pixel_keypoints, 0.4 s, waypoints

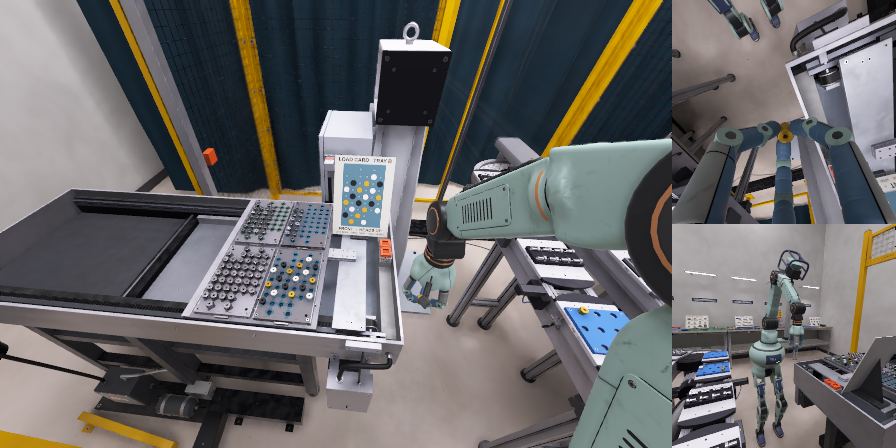R 213 183 606, 1 75 66, -52 -56 65, 13, tips 0 -13 146, 14 8 146, -13 7 145. Base. Camera 626, 0 -75 -66

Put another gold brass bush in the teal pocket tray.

R525559543524606547519599529t500513493i481490488m518493490 B500500500
